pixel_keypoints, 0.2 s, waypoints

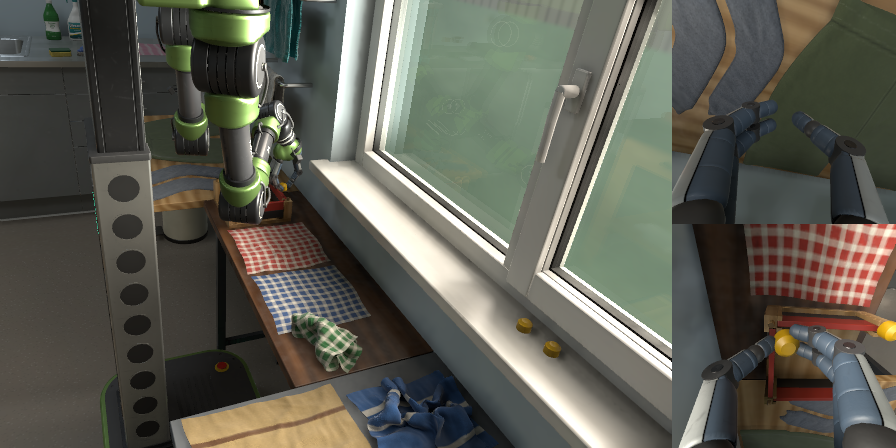R -162 -121 1634, -15 88 45, -82 15 -56, 16, tips 0 -16 144, 12 15 146, -12 19 146. L -533 -385 1941, -10 87 48, -56 -45 70, 16, tips 0 17 146, 12 -15 146, -12 -15 146. Base. Camera 822, 10 -87 -48

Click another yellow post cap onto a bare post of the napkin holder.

R457393508456445505450446510t500526488i500477488m500471485 L354294500355342498357344502t500500499i500500500m500500500 B500500500
